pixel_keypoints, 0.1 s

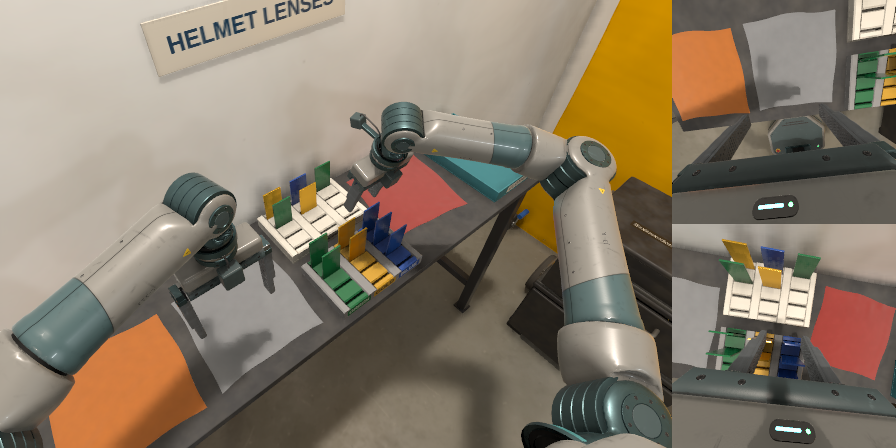R 59 -60 935, -22 41 88, 77 -48 42, 64. L -177 146 716, -1 65 76, 77 -48 42, 128. Base. Camera 829, 1 -65 -76

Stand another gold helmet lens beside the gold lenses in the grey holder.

R521408519494461517522437517 L386564500 B500500500
